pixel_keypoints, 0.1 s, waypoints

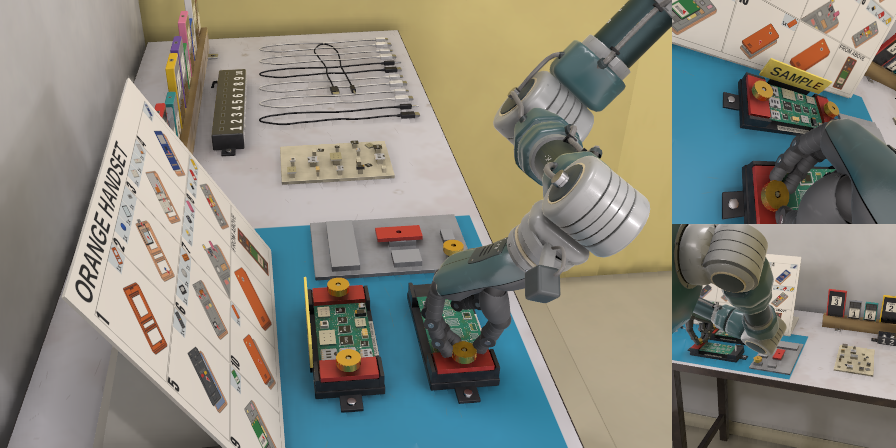R 137 131 848, 1 84 54, -89 -23 39, 13, tips 4 33 122, 23 62 124, 6 60 123, -10 43 56, -22 42 51. Base. Camera 616, -2 -84 -54

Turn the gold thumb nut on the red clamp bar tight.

R633545496638688497613677495t502500500i500501500m500500500r500499501l501499501 B500500500
